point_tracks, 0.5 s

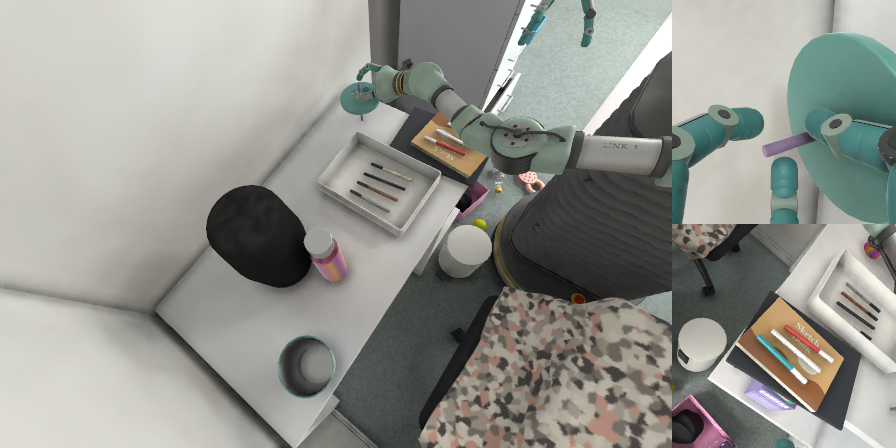R 497 -448 728, -29 91 30, -90 -37 25, 142, tips 0 -82 147, 71 41 147, -71 41 147. L 77 -417 941, -62 -27 73, 73 13 67, 30, tips 0 23 147, 20 -11 147, -20 -11 147. Camera 1541, -14 -39 -91
0: (573.4, -26.8, 0.692)
1: (584.8, 39.5, 0.708)
2: (511.1, 24.8, 0.748)
3: (0.000, -0.082, 0.147)
4: (0.071, 0.041, 0.147)
5: (-0.071, 0.041, 0.147)
10: (390.3, 83.3, 0.853)
11: (365.9, 89.0, 0.958)
12: (354.8, 81.9, 0.924)
13: (0.000, 0.023, 0.147)
14: (0.020, -0.011, 0.147)
15: (-0.020, -0.011, 0.147)

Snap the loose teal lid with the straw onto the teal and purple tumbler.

0: (573.3, -26.8, 0.692)
1: (584.6, 39.6, 0.708)
2: (511.0, 24.8, 0.748)
10: (390.3, 83.2, 0.853)
11: (363.9, 87.6, 0.951)
12: (356.8, 83.1, 0.930)
13: (0.000, 0.013, 0.147)
14: (0.012, -0.007, 0.147)
15: (-0.012, -0.007, 0.147)
